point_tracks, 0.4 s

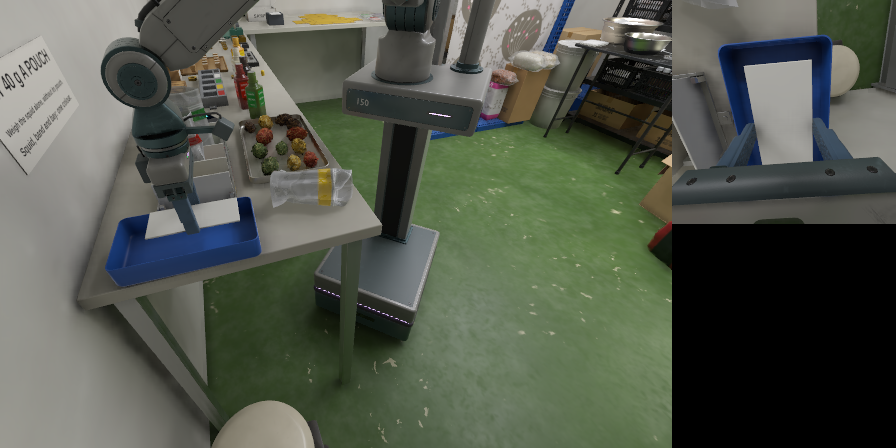R -249 -20 529, 0 75 66, 32 63 -71, 69. Base. Camera 1236, 0 -75 -66
0: (166.3, 148.0, 0.450)
1: (191.6, 196.8, 0.561)
2: (190.6, 227.7, 0.498)
base: (0.000, 0.000, 0.000)

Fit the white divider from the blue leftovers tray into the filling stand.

0: (219.4, 141.8, 0.462)
1: (234.1, 191.4, 0.571)
2: (238.7, 219.4, 0.511)
